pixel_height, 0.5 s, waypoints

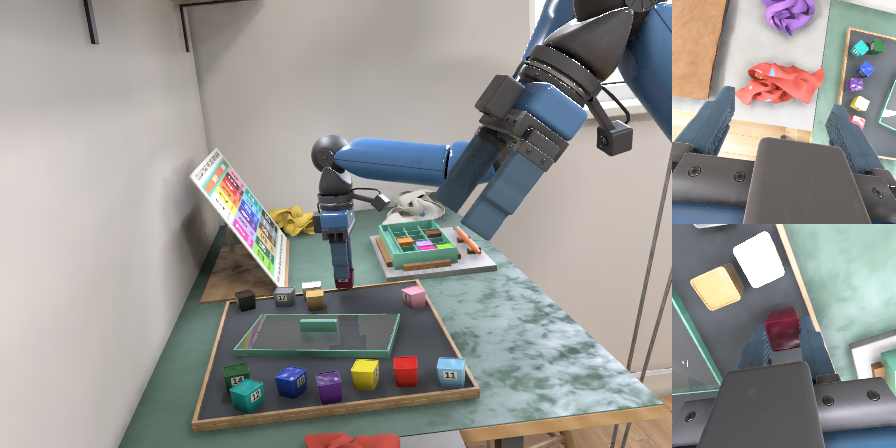R -24 393 1156, 0 100 0, 16 -1 99, 32. L 106 144 568, -64 77 -5, -7 0 100, 94. Camera 457, -2 25 97, 100 10 0

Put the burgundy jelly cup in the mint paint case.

R353239105500529500490 L465206313
